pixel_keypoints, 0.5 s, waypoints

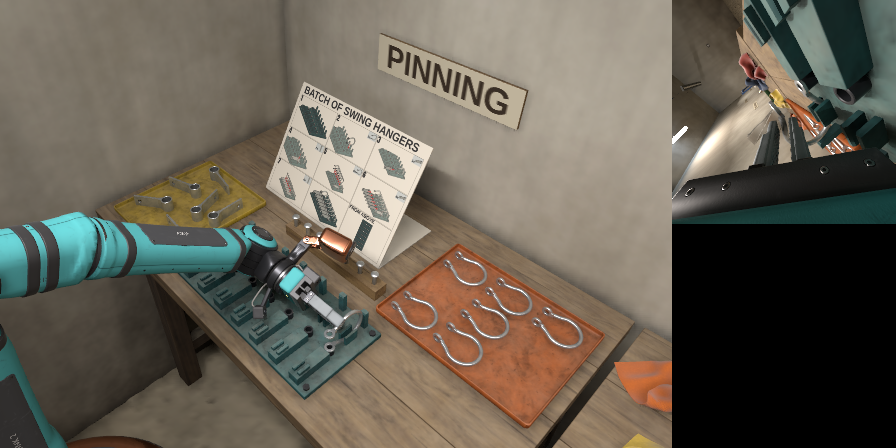R 2 185 1029, 77 59 -25, 5 34 94, 15. Base. Camera 900, 0 -75 -66

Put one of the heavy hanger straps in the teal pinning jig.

R436549500481603498481609503 B500500500
